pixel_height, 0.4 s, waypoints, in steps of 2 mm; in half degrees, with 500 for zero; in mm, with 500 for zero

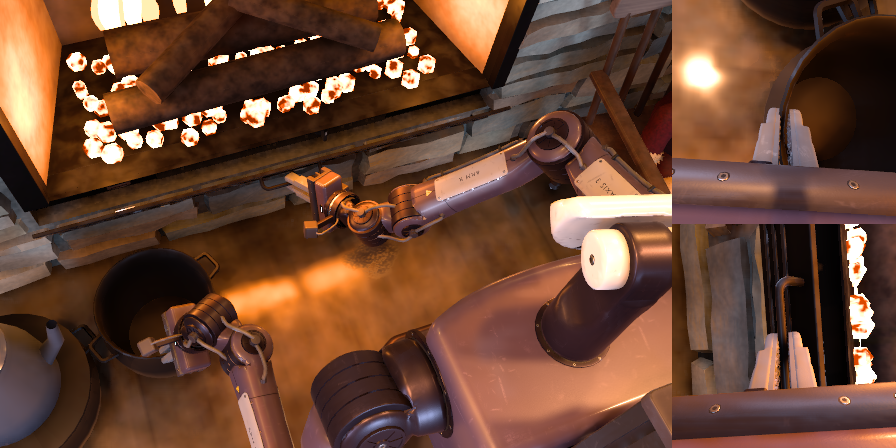R -16 1187 732, -68 38 63, -15 -91 39, 8. L -232 1250 399, -46 89 2, -33 -19 93, 7. Camera 1415, 5 88 47, 100 -6 0

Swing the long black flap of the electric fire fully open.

R295204084517500507492 L171365082499499499493
